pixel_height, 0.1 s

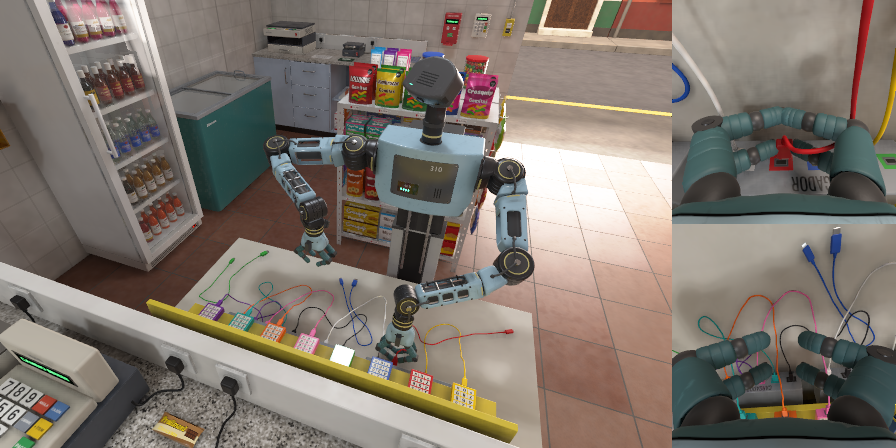R -67 841 888, 0 100 0, 90 0 -44, 23, tips 19 -19 109, 19 20 109, -19 20 109, -19 -20 109. L 186 998 623, -7 97 -23, 94 -2 -35, 0, tips 19 3 108, 19 -6 110, -19 -12 108, -19 13 108. Base. Camera 1013, 0 61 80, 100 0 0

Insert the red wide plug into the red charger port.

R301263153500548500488t500504498i500493496m500493496r500507496 L395358015500500500501t500484484i500524471m500521477r500478477 B500500500
